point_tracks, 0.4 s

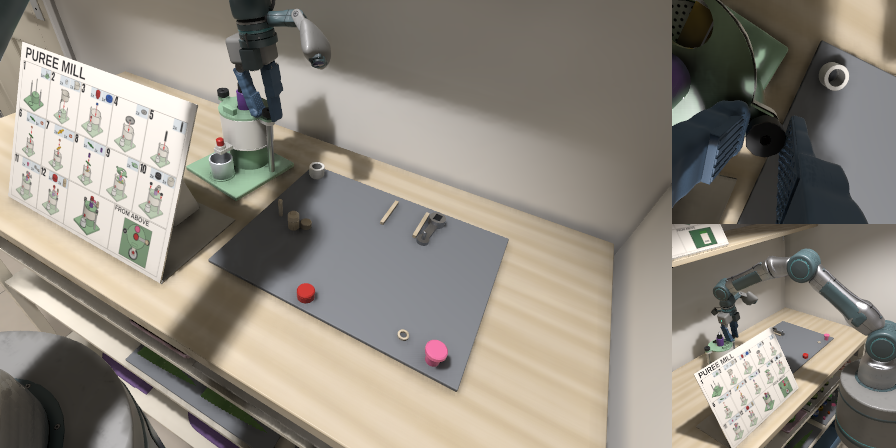R -126 -224 802, 10 78 62, 92 17 -36, 25. Base. Camera 546, 6 -73 -68
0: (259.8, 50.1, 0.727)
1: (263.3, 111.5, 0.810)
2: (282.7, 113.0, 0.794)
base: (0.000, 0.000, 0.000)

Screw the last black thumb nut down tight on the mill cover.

0: (260.2, 50.1, 0.728)
1: (265.8, 111.5, 0.809)
2: (278.0, 114.1, 0.792)
